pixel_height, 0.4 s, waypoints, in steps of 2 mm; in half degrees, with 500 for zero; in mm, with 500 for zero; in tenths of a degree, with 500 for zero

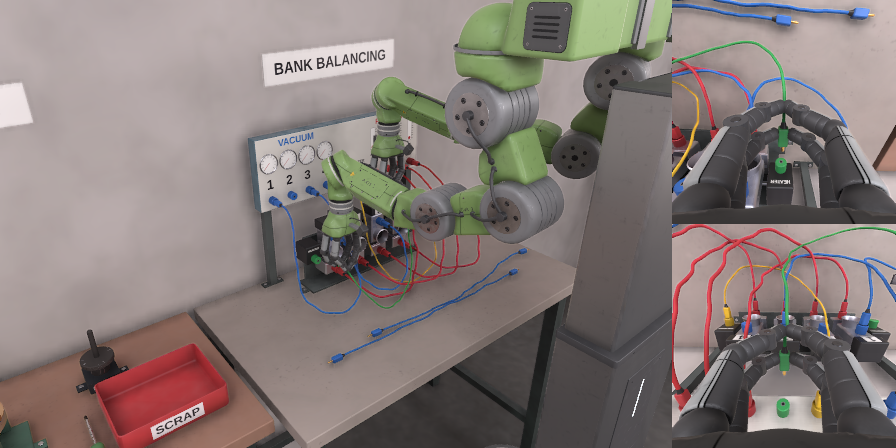R 130 533 1346, 0 100 0, -78 0 -62, 0, tips 18 -4 147, 18 8 147, -18 12 146, -18 -11 146. L -1 659 1133, 0 100 -1, -79 0 -61, 0, tips 19 4 147, 18 -5 147, -18 -12 146, -18 11 146. Base. Camera 1590, -1 43 90, 100 3 0

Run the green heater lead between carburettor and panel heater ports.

R385184529500500500500t500528481i500462473m500463476r500536476 L340264463t500472481i500539471m500538475r500462476
